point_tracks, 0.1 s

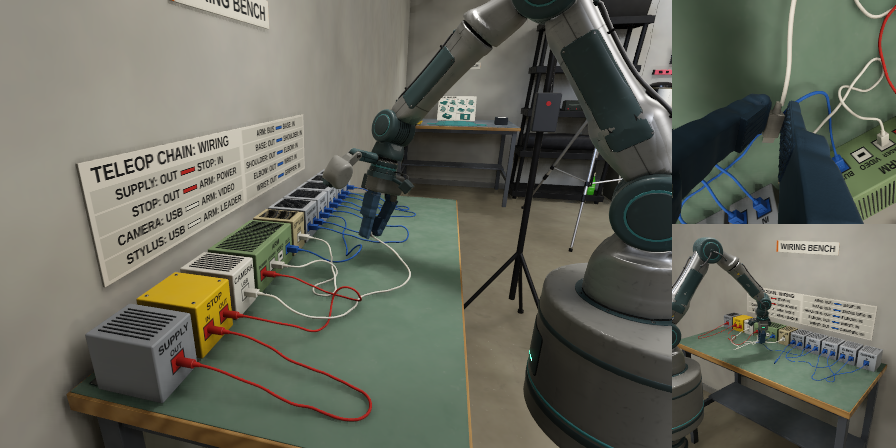R 73 20 946, -23 96 18, -80 -8 -60, 14. Base. Camera 1239, 0 -94 -34
0: (378.3, 182.6, 0.925)
1: (371.0, 232.1, 0.956)
2: (360.3, 231.1, 0.936)
base: (0.000, 0.000, 0.000)

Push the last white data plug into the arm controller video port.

0: (353.2, 186.2, 0.903)
1: (345.8, 237.5, 0.923)
2: (340.9, 237.4, 0.906)
